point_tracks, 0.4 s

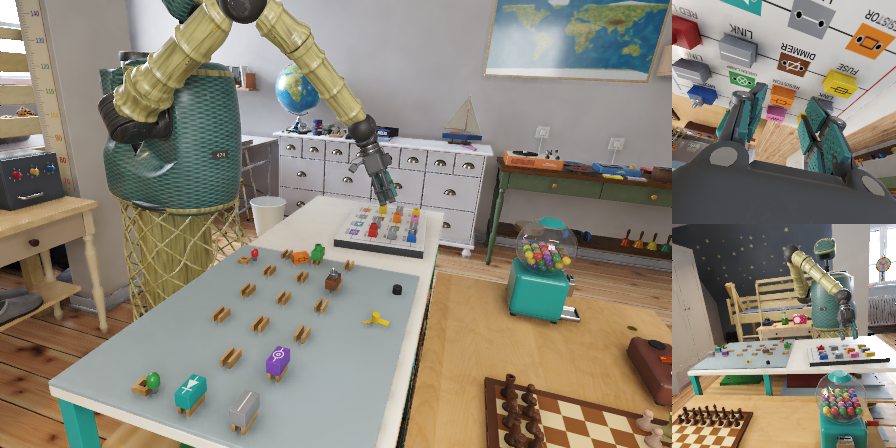R 165 -89 1259, 37 90 23, 23 -33 92, 52. Base. Camera 441, 5 -94 -34
0: (373.5, 160.2, 1.231)
1: (385.2, 198.2, 1.226)
2: (387.7, 192.3, 1.292)
base: (0.000, 0.000, 0.000)

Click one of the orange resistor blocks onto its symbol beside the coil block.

0: (374.3, 160.5, 1.228)
1: (386.3, 198.6, 1.225)
2: (387.8, 192.5, 1.291)
